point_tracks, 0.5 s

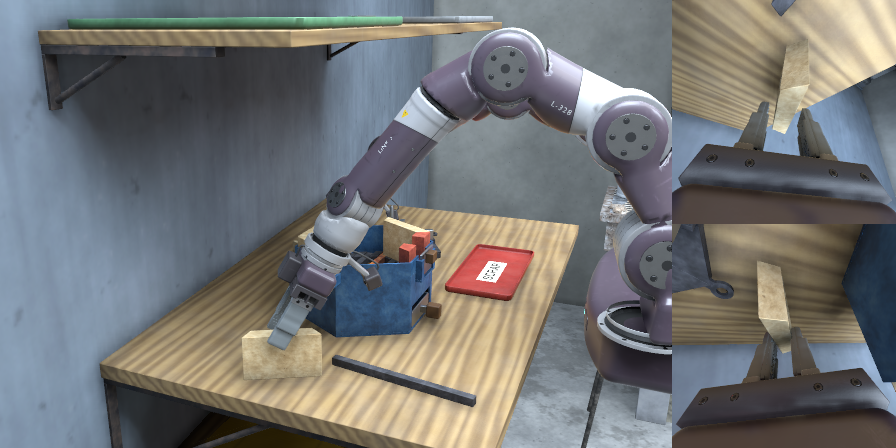R -32 33 1407, -61 78 18, 9 29 -95, 22. L -83 158 999, -49 84 21, 10 29 -95, 40. Base. Camera 513, -1 -96 -29
0: (355.0, 193.5, 1.385)
1: (318.9, 235.8, 1.427)
2: (320.3, 242.1, 1.387)
10: (318.3, 262.5, 0.974)
11: (278.8, 339.7, 0.970)
12: (278.0, 321.5, 1.027)
base: (0.000, 0.000, 0.000)

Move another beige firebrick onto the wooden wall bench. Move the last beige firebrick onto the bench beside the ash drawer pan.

0: (358.9, 188.8, 1.383)
1: (322.4, 230.0, 1.433)
2: (324.5, 238.9, 1.376)
10: (322.5, 255.6, 0.972)
11: (283.0, 333.0, 0.968)
12: (282.0, 315.2, 1.026)
